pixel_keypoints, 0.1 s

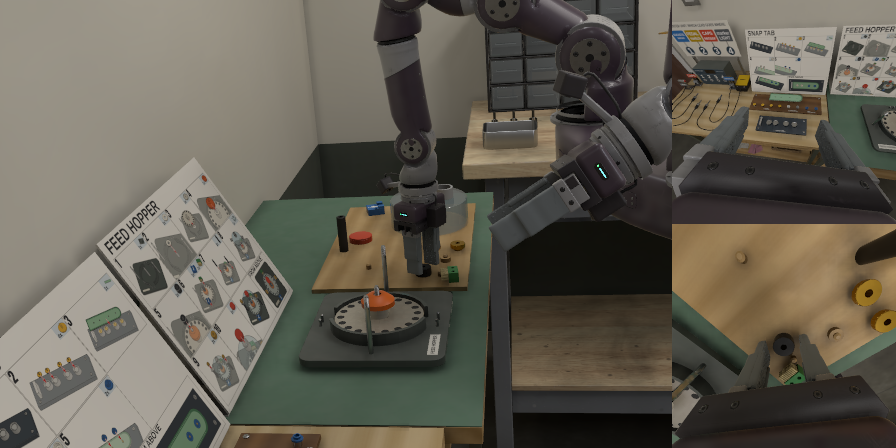R 158 70 1694, 9 94 34, 64 -31 70, 43. L 174 3 962, -81 55 19, 14 -12 98, 94. Base. Camera 678, -10 -94 -33

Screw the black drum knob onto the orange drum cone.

R581470502576571502595554502 L767405500665493500668513500 B500500500
